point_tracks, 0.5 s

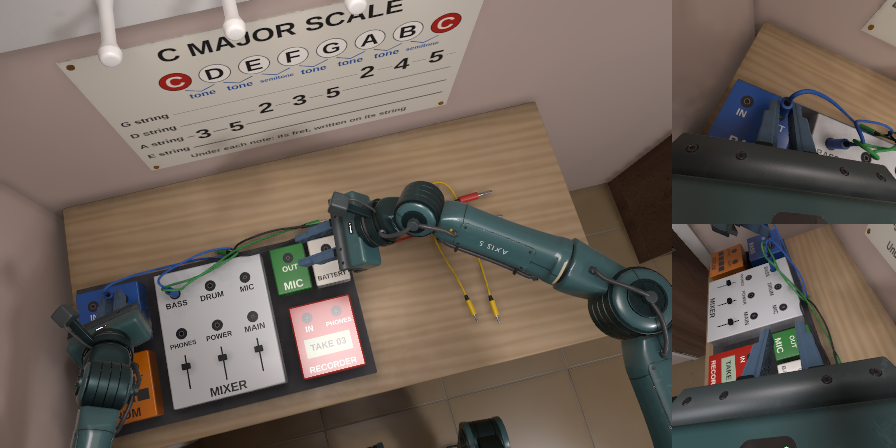R -47 41 898, -78 30 55, -16 -95 28, 28. L -367 126 936, -28 -43 86, 91 -41 9, 13. Base. Camera 1039, -1 -27 -96
0: (366.6, 226.5, 0.832)
1: (307.2, 263.4, 0.891)
2: (302.8, 234.1, 0.904)
10: (108.1, 344.2, 0.833)
11: (121.8, 295.3, 0.938)
12: (103.1, 303.6, 0.935)
base: (0.000, 0.000, 0.000)

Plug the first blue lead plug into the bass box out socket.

0: (366.6, 226.5, 0.832)
1: (307.2, 263.4, 0.891)
2: (302.8, 234.1, 0.905)
10: (109.7, 344.6, 0.840)
11: (119.9, 297.7, 0.944)
12: (108.3, 302.9, 0.942)
